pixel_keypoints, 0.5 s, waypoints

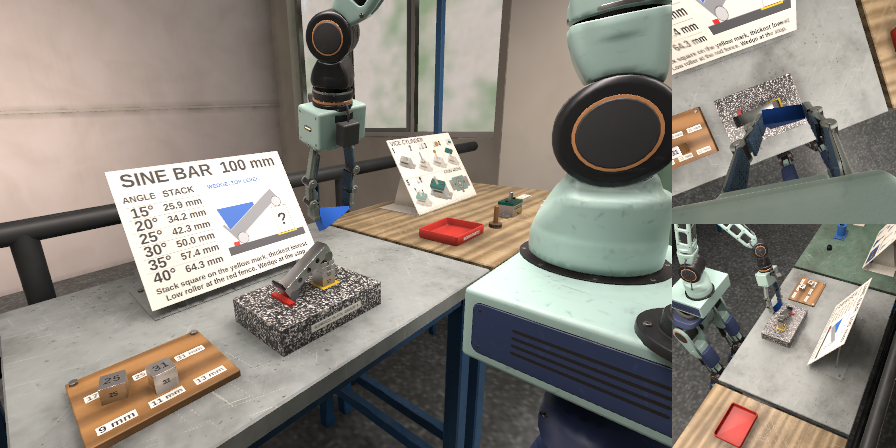R -9 -40 695, -2 82 57, 79 -33 51, 65. Base. Camera 375, -5 -96 -28

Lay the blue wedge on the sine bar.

R475410389446494447479463444 B500500500
